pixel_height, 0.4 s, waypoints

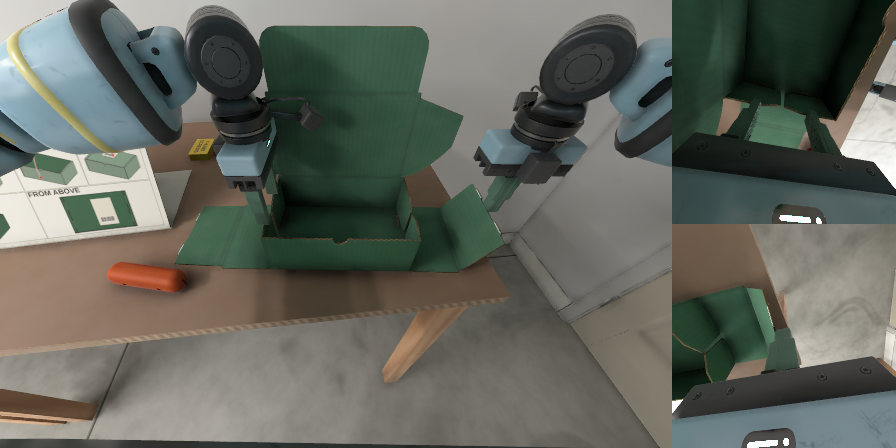R 264 289 304, 0 100 0, 100 0 -1, 0. L -113 282 300, 1 100 0, -2 0 -100, 63. Base. Camera 370, 0 75 66, 100 0 0

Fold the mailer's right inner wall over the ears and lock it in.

R506207070500500501501 L268204078500499500499 B500500500
